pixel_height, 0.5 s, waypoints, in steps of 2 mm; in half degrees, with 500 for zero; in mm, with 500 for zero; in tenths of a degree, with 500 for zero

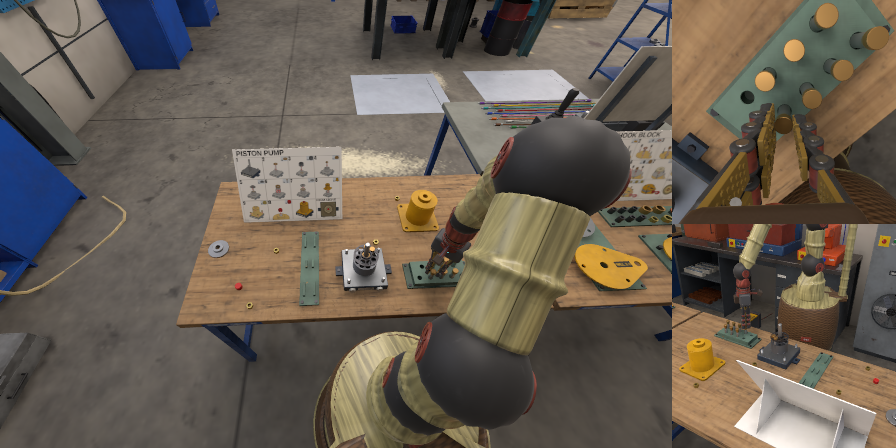R 336 806 427, 0 100 0, 76 0 -65, 18. Base. Camera 1734, 0 79 61, 100 0 0

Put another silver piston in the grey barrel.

R435266471500499499492 B500500500
